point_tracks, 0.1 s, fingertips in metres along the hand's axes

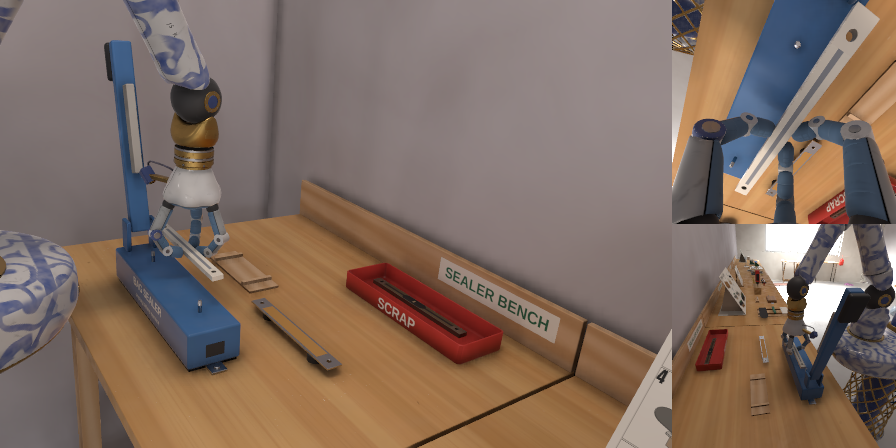R -235 50 963, -11 94 32, 81 -10 58, 19, tips 0 -20 133, 13 10 131, -13 10 131. Base. Camera 490, 9 -94 -33
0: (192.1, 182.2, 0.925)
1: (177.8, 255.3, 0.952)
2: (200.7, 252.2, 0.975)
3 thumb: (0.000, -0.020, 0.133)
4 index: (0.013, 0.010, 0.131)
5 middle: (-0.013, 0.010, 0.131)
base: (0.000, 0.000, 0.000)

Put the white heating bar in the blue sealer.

0: (181.8, 189.8, 0.903)
1: (171.2, 263.7, 0.934)
2: (186.0, 261.8, 0.948)
3 thumb: (0.000, -0.014, 0.130)
4 index: (0.011, 0.007, 0.129)
5 middle: (-0.010, 0.007, 0.129)
